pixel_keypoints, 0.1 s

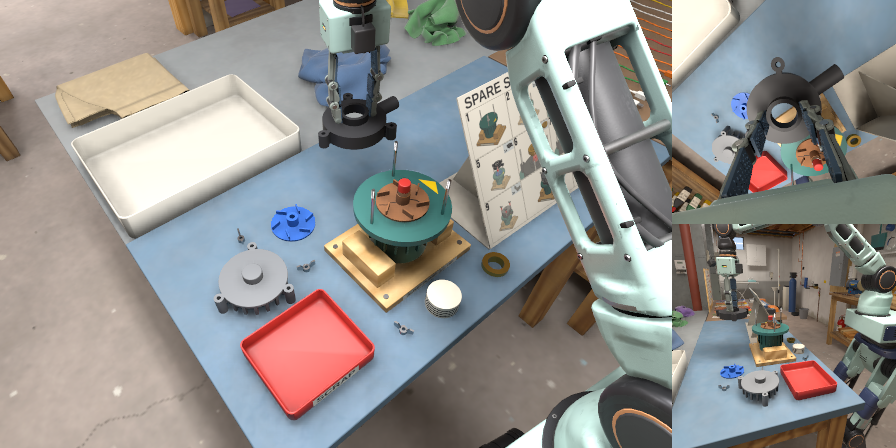R 32 -207 814, 3 65 76, 96 -24 17, 50. Base. Camera 724, -3 -65 -76

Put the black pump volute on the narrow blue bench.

R512267566497357561527348558
